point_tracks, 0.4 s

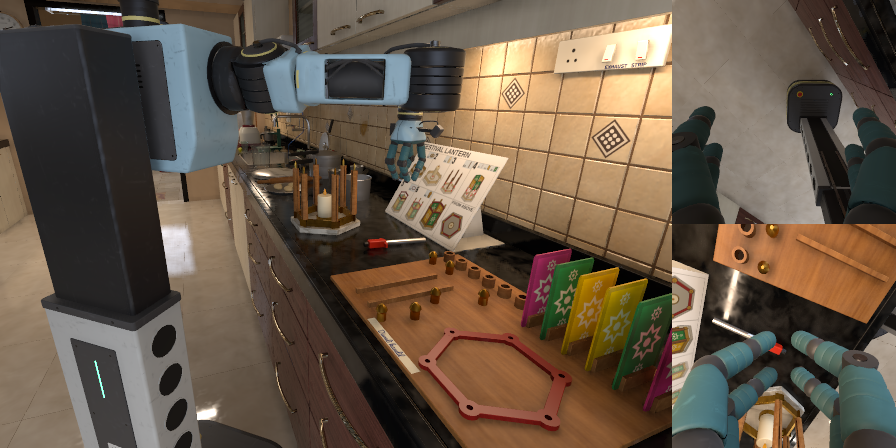R 173 -123 912, -2 94 33, -73 21 -65, 12, tips 18 -14 131, 19 14 131, -19 14 131, -19 -14 131. L -478 -313 1078, 0 95 32, 94 11 -31, 112, tips 19 66 131, 19 -66 131, -19 -66 131, -19 66 131. Base. Camera 415, 1 -95 -32
0: (408.1, 124.5, 0.873)
1: (407.8, 173.1, 0.923)
2: (400.0, 174.7, 0.902)
3: (0.018, -0.014, 0.131)
4: (0.019, 0.014, 0.131)
5: (-0.019, 0.014, 0.131)
6: (-0.019, -0.014, 0.131)
10: (167.8, 73.6, 1.039)
11: (191.9, 117.7, 1.057)
12: (156.0, 116.8, 1.098)
13: (0.019, 0.066, 0.131)
14: (0.019, -0.066, 0.131)
15: (-0.019, -0.066, 0.131)
16: (-0.019, 0.066, 0.131)
base: (0.000, 0.000, 0.000)

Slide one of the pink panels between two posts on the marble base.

0: (456.7, 133.3, 0.770)
1: (450.8, 187.3, 0.822)
2: (449.7, 190.3, 0.794)
3: (0.018, -0.014, 0.132)
6: (-0.019, -0.015, 0.131)
